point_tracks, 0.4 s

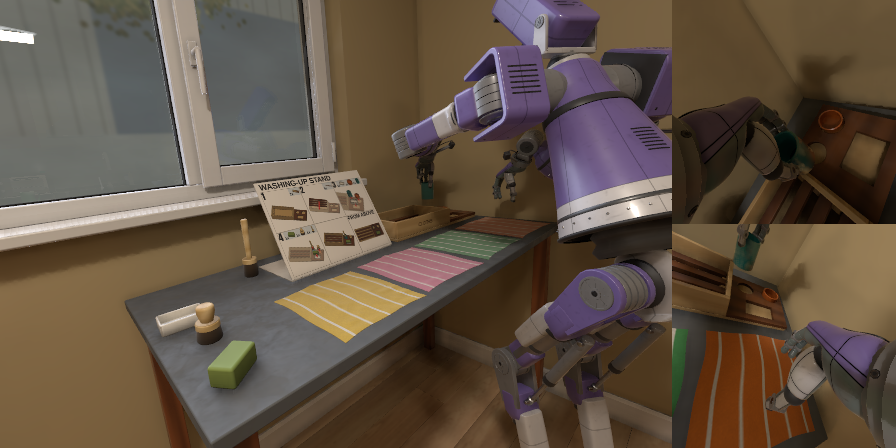R 638 -102 1227, 8 97 21, -11 -20 97, 74, tips 15 2 124, 24 91 125, 7 91 125, -10 40 66. L 399 -174 1426, 8 98 20, 11 19 -98, 47, tips 15 -13 124, 24 -75 126, 6 -75 125, -10 -43 56. Base. Camera 329, -8 -97 -21
0: (505.0, 163.8, 1.202)
1: (512.0, 197.6, 1.181)
2: (496.6, 194.6, 1.273)
3: (0.015, 0.002, 0.124)
4: (0.024, 0.091, 0.125)
5: (0.007, 0.091, 0.125)
6: (-0.010, 0.040, 0.066)
10: (425.3, 155.6, 1.402)
11: (429.1, 184.0, 1.393)
12: (423.2, 182.9, 1.458)
13: (0.015, -0.013, 0.124)
14: (0.024, -0.075, 0.126)
15: (0.006, -0.075, 0.125)
16: (-0.010, -0.043, 0.056)
base: (0.000, 0.000, 0.000)

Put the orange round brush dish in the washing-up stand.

0: (505.1, 163.8, 1.202)
1: (512.1, 197.6, 1.181)
2: (496.7, 194.6, 1.273)
10: (426.5, 161.6, 1.438)
11: (429.4, 189.2, 1.438)
12: (425.0, 188.0, 1.489)
13: (0.017, -0.029, 0.122)
14: (0.023, -0.067, 0.124)
15: (0.006, -0.067, 0.122)
